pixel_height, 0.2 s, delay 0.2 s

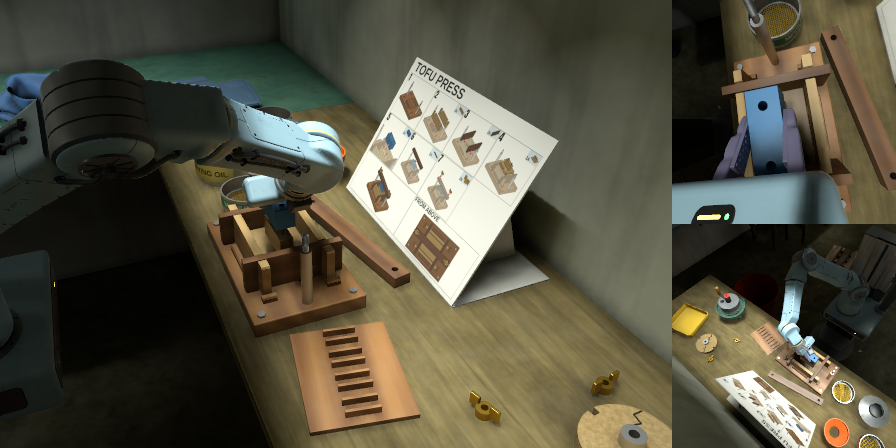R -88 531 919, -28 70 65, 92 0 39, 33. Camera 669, 0 54 84, 100 0 0

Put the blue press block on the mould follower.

R283201128500500500468
